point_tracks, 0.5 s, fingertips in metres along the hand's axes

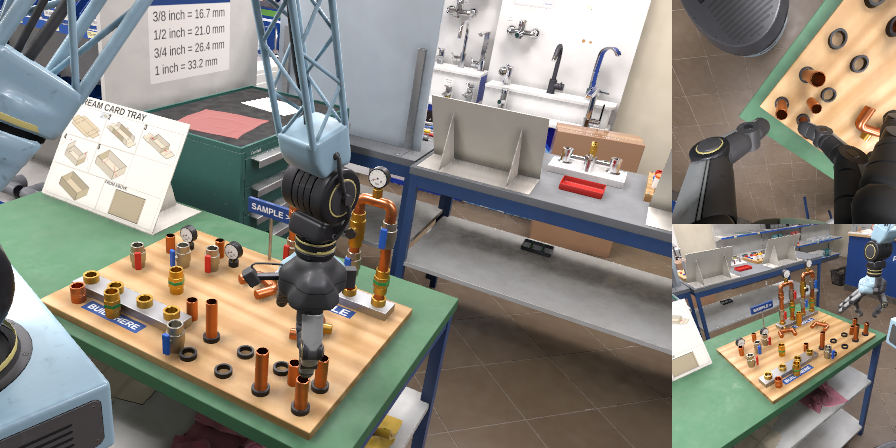R -49 200 933, -10 90 43, -14 -44 89, 38, tips 0 -32 176, 30 124 157, 0 29 178, -30 125 157. Base. Camera 718, 9 -90 -42
0: (310.4, 284.5, 0.881)
1: (305.8, 361.1, 0.907)
2: (302.5, 338.1, 0.958)
3 thumb: (0.000, -0.032, 0.176)
4 index: (0.030, 0.124, 0.157)
5 middle: (0.000, 0.029, 0.178)
6 ring: (-0.030, 0.125, 0.157)
base: (0.000, 0.000, 0.000)

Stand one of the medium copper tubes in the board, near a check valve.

0: (309.3, 293.6, 0.882)
1: (304.6, 370.0, 0.908)
2: (301.6, 346.4, 0.960)
5 middle: (0.000, 0.030, 0.178)
